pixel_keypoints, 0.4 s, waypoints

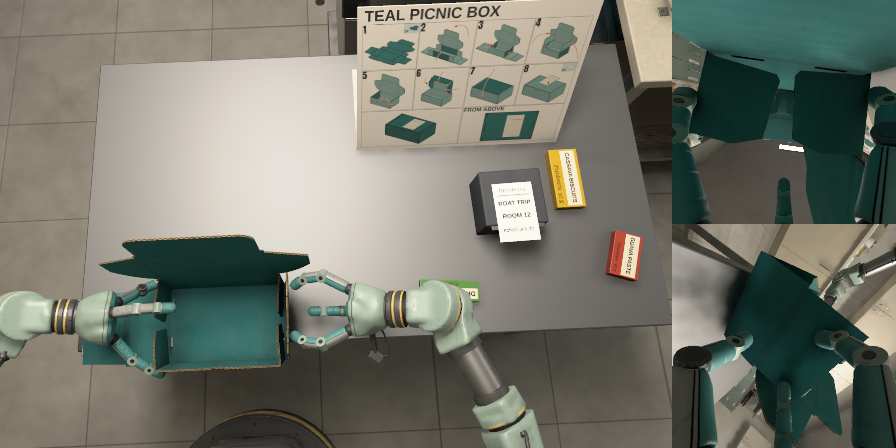R -55 149 893, -94 7 34, -35 -18 -92, 80, tips 0 -48 147, 42 23 147, -42 24 147. L -300 171 926, 95 8 29, -19 -61 77, 142, tips 0 96 138, 85 -51 136, -74 -43 144. Base. Camera 1016, 0 -25 -97

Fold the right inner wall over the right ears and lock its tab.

R525627495471629498445627492t500500500i500501500m500500500 L261638500336593500330695500t500497502i497503503m500500500 B500500500
